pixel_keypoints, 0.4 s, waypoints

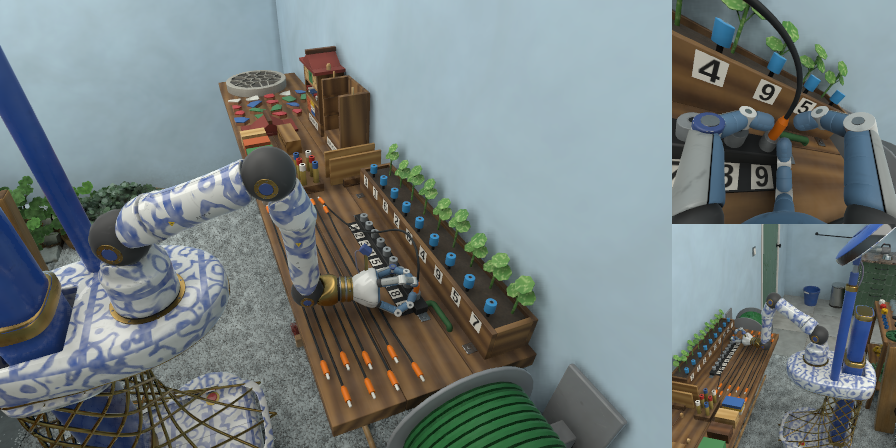R 185 143 933, 100 -4 5, 6 60 -80, 26, tips 0 -21 133, 18 10 133, -19 11 133. Base. Camera 750, -3 -79 -61

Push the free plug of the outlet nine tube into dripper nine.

R497559495544566511546582517t500500500i500500500m502499500 B500500500
